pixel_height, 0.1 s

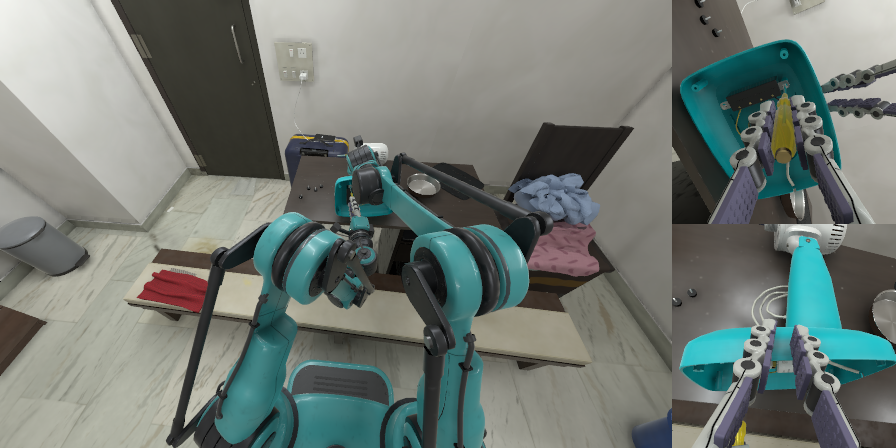R 95 553 714, 11 70 71, 99 -2 -13, 17. L 60 609 605, -8 11 99, 13 -98 12, 14. Camera 766, 0 77 64, 100 0 0

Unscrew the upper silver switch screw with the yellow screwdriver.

R361172210499500501501 L352203157497503526486
